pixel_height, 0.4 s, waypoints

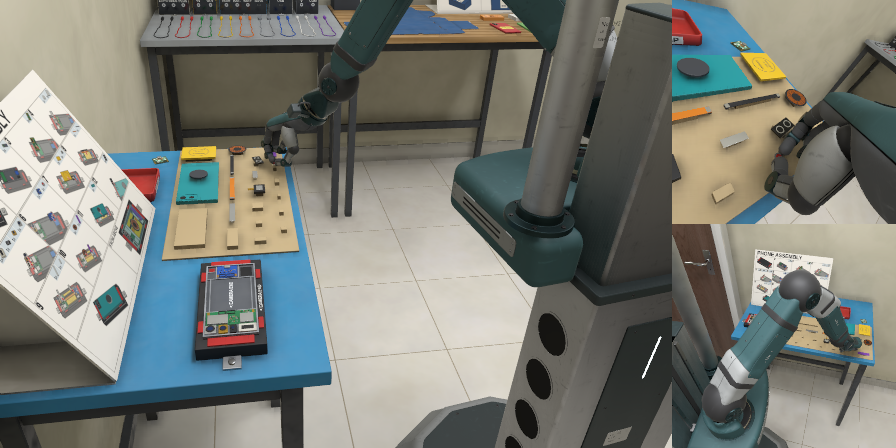R -113 527 1079, -21 96 -18, -65 0 76, 0, tips 18 35 107, 19 55 108, 6 43 68. Base. Camera 542, 1 53 85, 100 -3 0

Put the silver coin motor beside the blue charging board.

R254189036500471500501t500503499i500497499m500500500 B500500500
